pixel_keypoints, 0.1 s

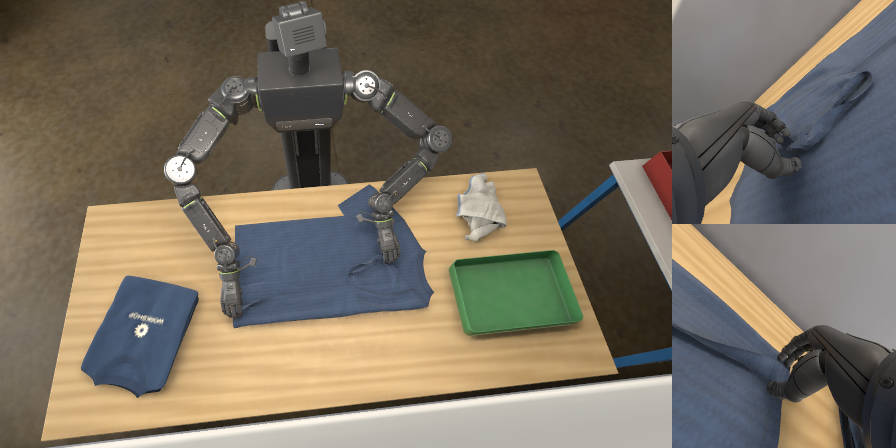R -324 284 1299, 2 70 71, 10 70 -70, 31, tips 13 18 104, 18 61 105, 4 61 105, -10 61 102, -23 62 92. L 174 116 1385, 6 66 75, -24 -72 65, 31, tips 13 -17 104, 18 -61 105, 3 -60 106, -10 -61 102, -23 -63 92. Base. Camera 1320, 1 -44 -90

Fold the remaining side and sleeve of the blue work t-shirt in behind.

R396589501404610502403626509t500500500i500500500m499500501r500500500l500500500 L547512501544534501547548508t500501500i500500500m500499500r500500500l500500500
